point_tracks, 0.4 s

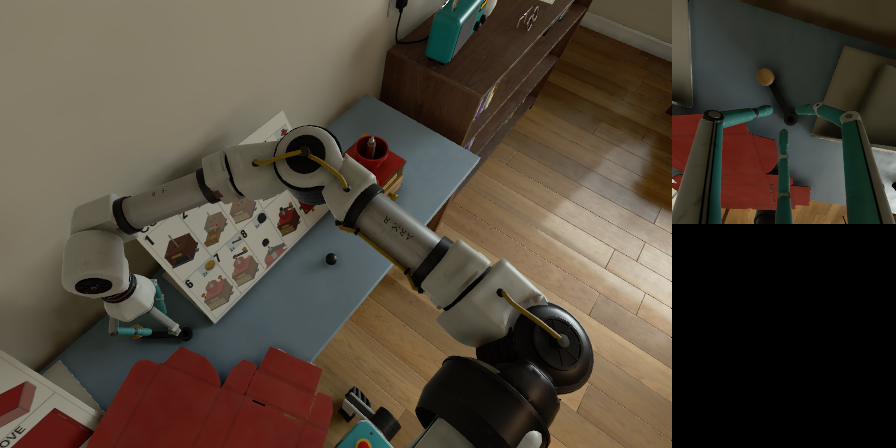R -371 212 849, -4 52 85, 82 -47 32, 40, tips 0 -26 200, 23 14 200, -23 13 200. Base. Camera 919, 3 -53 -85
0: (137.3, 303.6, 0.746)
1: (145.3, 331.2, 0.839)
2: (172.6, 315.6, 0.858)
3: (0.000, -0.026, 0.200)
4: (0.023, 0.014, 0.200)
5: (-0.023, 0.013, 0.200)
base: (0.000, 0.000, 0.000)

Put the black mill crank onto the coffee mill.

0: (158.8, 305.9, 0.760)
1: (168.5, 337.5, 0.849)
2: (187.0, 313.6, 0.877)
4: (0.022, 0.013, 0.200)
